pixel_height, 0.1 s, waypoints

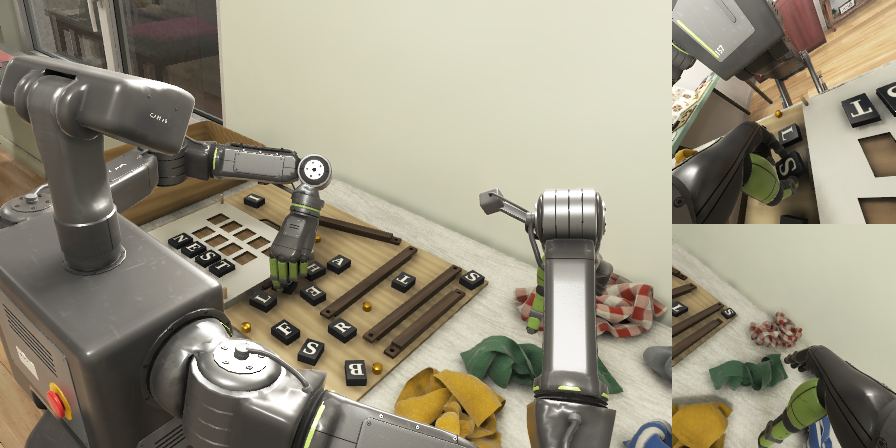R 333 505 628, 0 100 0, 66 0 75, 96, tips 15 -12 123, 21 106 124, 4 106 125, -13 107 122, -28 104 102. L -66 688 902, 0 100 0, 36 0 93, 16, tips 15 -25 124, 15 -68 125, 7 -43 72, -10 -40 64, -21 -39 58. Base. Camera 724, 3 52 85, 100 -5 0

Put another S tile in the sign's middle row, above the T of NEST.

R550305218500500500500 L283266067500501499486t501487497i502512497m500500497r500500497l501499498 B500500500
